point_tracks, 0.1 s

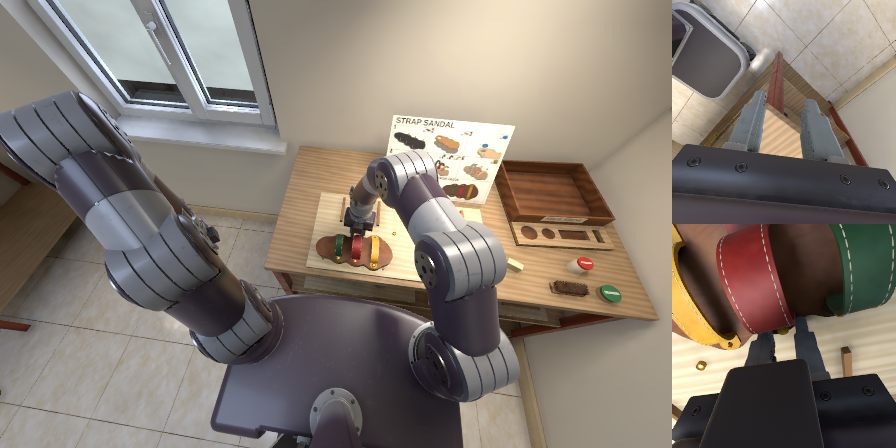R 77 35 899, 0 52 85, -97 -19 12, 24. L -355 90 732, -1 50 86, -42 -79 45, 38. Base. Camera 842, 0 -51 -86
0: (359.2, 214.2, 0.797)
1: (362.6, 233.9, 0.897)
2: (350.4, 231.5, 0.902)
10: (193.4, 234.8, 0.629)
11: (211.2, 245.6, 0.745)
12: (215.2, 262.4, 0.719)
base: (0.000, 0.000, 0.000)

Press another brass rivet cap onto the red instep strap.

0: (359.2, 214.3, 0.797)
1: (362.6, 234.1, 0.897)
2: (350.4, 231.6, 0.902)
10: (193.4, 234.9, 0.629)
11: (211.2, 245.6, 0.746)
12: (215.3, 262.4, 0.719)
